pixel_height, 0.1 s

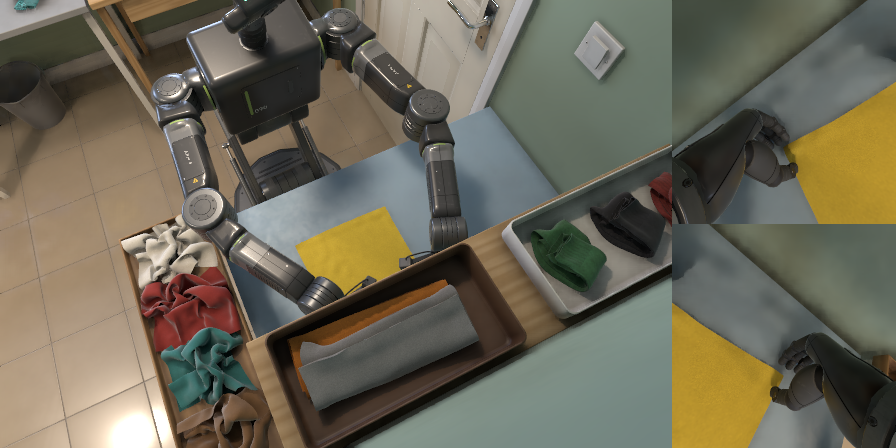R -9 1011 157, -9 95 28, 45 29 -84, 36, tips 15 21 125, 21 72 125, 4 72 125, -12 73 122, -28 75 110. L 203 1010 267, -18 96 23, -42 -29 86, 37, tips 15 -21 124, 21 -72 126, 4 -73 125, -13 -72 122, -28 -75 109. Base. Camera 1043, -3 92 40, 100 3 0

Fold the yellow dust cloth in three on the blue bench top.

R343331037497500499499t500500500i500500500m500501501r500501500l500500500 L430284038497500499499t500500500i500500500m500500500r500500500l500500500 B500500500
